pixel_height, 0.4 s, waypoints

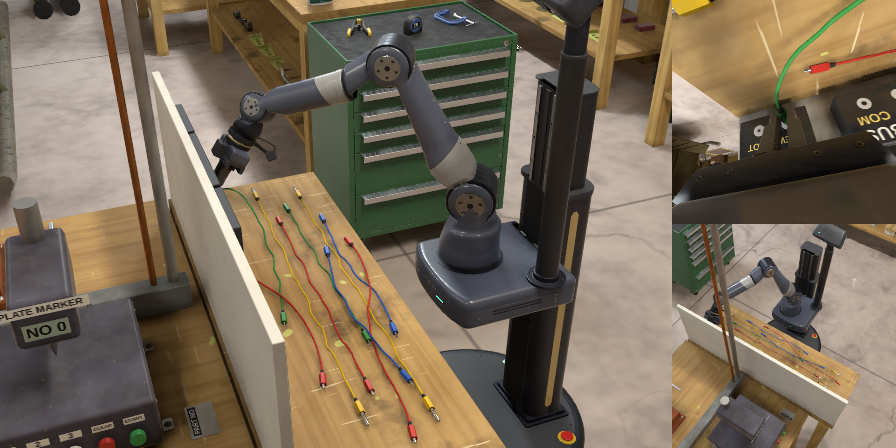R -322 975 1739, -54 82 -20, 34 -1 -94, 11. Base. Camera 1051, -2 53 85, 100 3 0

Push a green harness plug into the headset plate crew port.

R204188076500500500489 B500500500
